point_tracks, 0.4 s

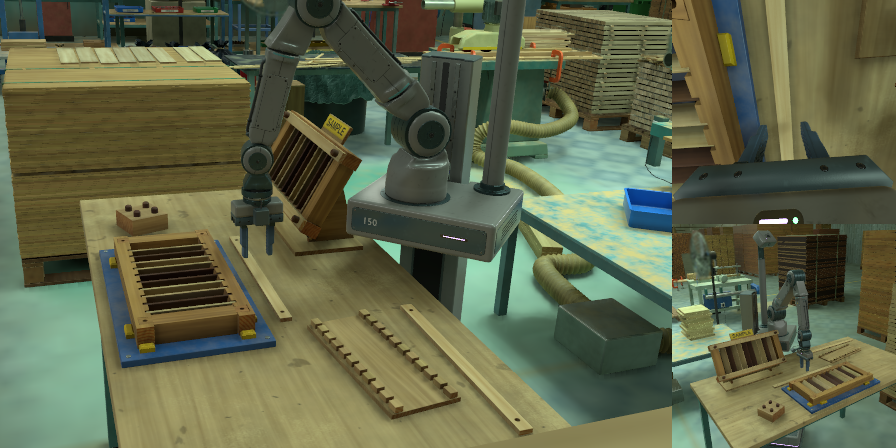R -181 61 1780, -3 93 35, 93 -10 35, 46. Base. Camera 754, 4 -94 -35
0: (256.0, 200.2, 1.737)
1: (242.0, 251.1, 1.768)
2: (270.0, 248.0, 1.791)
base: (0.000, 0.000, 0.000)

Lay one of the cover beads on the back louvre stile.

0: (256.3, 203.9, 1.741)
1: (242.2, 254.6, 1.772)
2: (270.2, 251.5, 1.795)
